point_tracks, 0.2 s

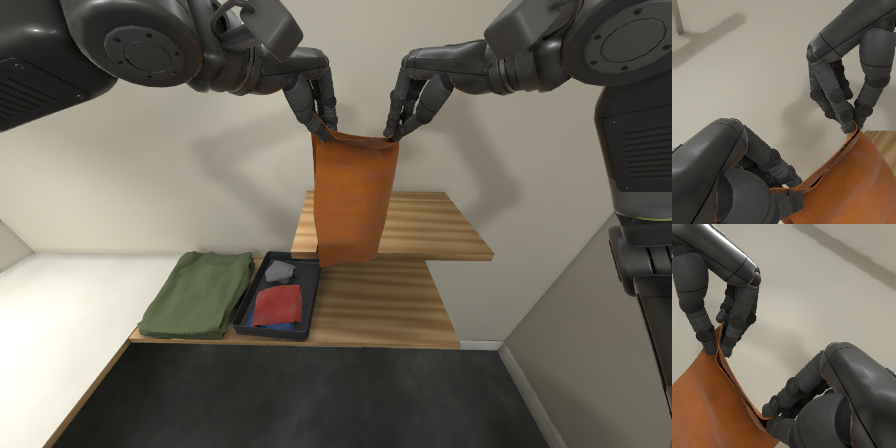R 88 -143 336, -30 44 85, -47 -84 27, 0, tips 15 39 125, 26 46 124, 4 52 126, -12 47 122, -28 49 109. L -17 -144 337, 30 43 85, -48 84 -26, 0, tips 17 -38 126, 23 -52 126, 4 -49 126, -13 -47 121, -28 -49 109. Base. Head 0 35. Camera 707, 0 -81 -58
0: (453.6, 35.8, 0.234)
1: (397.6, 132.4, 0.334)
2: (390.3, 122.7, 0.339)
3: (0.015, 0.039, 0.125)
4: (0.026, 0.046, 0.124)
5: (0.004, 0.052, 0.126)
6: (-0.012, 0.047, 0.122)
7: (-0.028, 0.049, 0.109)
10: (285.0, 35.9, 0.234)
11: (320.6, 132.1, 0.334)
12: (327.1, 122.4, 0.339)
13: (0.017, -0.038, 0.126)
14: (0.023, -0.052, 0.126)
15: (0.004, -0.049, 0.126)
16: (-0.013, -0.047, 0.121)
17: (-0.028, -0.049, 0.109)
base: (0.000, 0.000, 0.000)
head: (0.001, 0.618)

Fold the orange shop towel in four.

0: (454.0, 36.0, 0.234)
1: (397.8, 132.5, 0.334)
2: (390.6, 122.9, 0.339)
3: (0.018, 0.063, 0.115)
4: (0.020, 0.036, 0.120)
5: (0.005, 0.044, 0.122)
10: (284.9, 35.9, 0.234)
11: (320.5, 132.2, 0.334)
12: (327.0, 122.5, 0.339)
13: (0.017, -0.064, 0.115)
14: (0.019, -0.036, 0.119)
15: (0.004, -0.042, 0.122)
16: (-0.013, -0.048, 0.121)
